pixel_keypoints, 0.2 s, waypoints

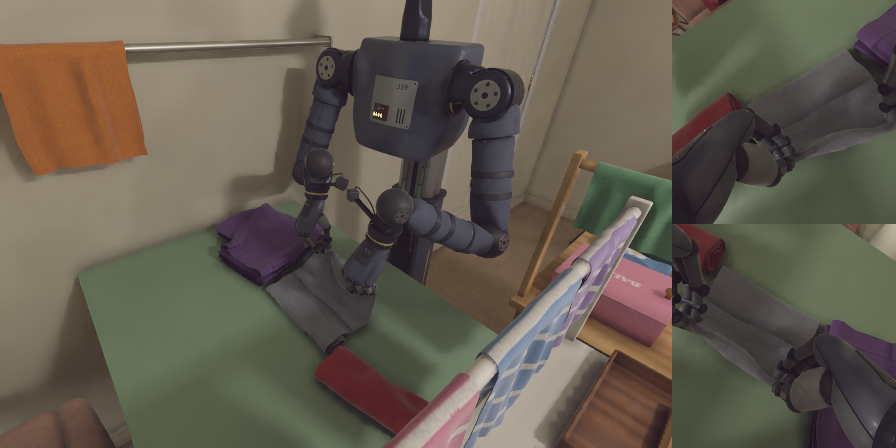R -28 61 929, 41 72 56, -71 64 -30, 0, tips 17 40 123, 22 55 125, 3 55 125, -12 50 121, -28 52 109. L 58 131 821, 14 55 83, 71 -64 30, 0, tips 16 -42 123, 23 -57 126, 5 -56 125, -13 -51 122, -28 -52 109. Base. Camera 1441, 3 -85 -53

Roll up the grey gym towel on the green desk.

R473492524496534523492541524t502525488i498485493m501493497r500500500l500500500 L523554528531581526526590526t502476489i497515494m500508497r500500500l500500500 B500500500
